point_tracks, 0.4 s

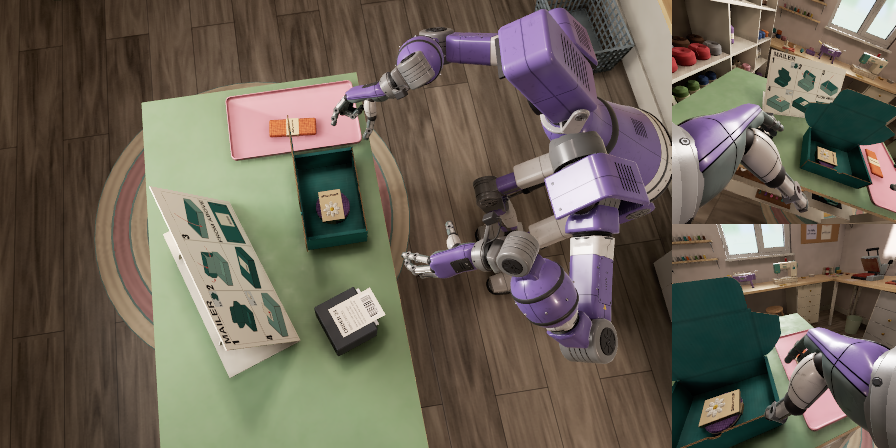R 36 -241 1674, -27 79 55, -90 -41 15, 50, tips 15 3 125, 15 91 126, 6 44 74, -10 40 66. L 202 39 1457, -31 -37 88, 80 -60 3, 96, tips 15 12 123, 21 -106 124, 4 -106 125, -13 -107 122. Base. Camera 2435, -2 -36 -93
0: (363.4, 83.3, 1.609)
1: (362.0, 132.1, 1.669)
2: (336.9, 121.5, 1.679)
3: (0.015, 0.003, 0.125)
4: (0.015, 0.091, 0.126)
5: (0.006, 0.044, 0.074)
6: (-0.010, 0.040, 0.066)
10: (453.1, 264.0, 1.352)
11: (448.5, 224.7, 1.458)
12: (406.3, 256.8, 1.455)
13: (0.015, 0.012, 0.123)
14: (0.021, -0.106, 0.124)
15: (0.004, -0.106, 0.125)
16: (-0.013, -0.107, 0.122)
base: (0.000, 0.000, 0.000)

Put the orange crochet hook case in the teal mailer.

0: (362.7, 58.7, 1.625)
1: (351.6, 106.6, 1.686)
2: (331.4, 90.3, 1.702)
3: (0.015, 0.002, 0.125)
10: (453.1, 263.9, 1.351)
11: (448.5, 224.7, 1.458)
12: (406.3, 256.8, 1.455)
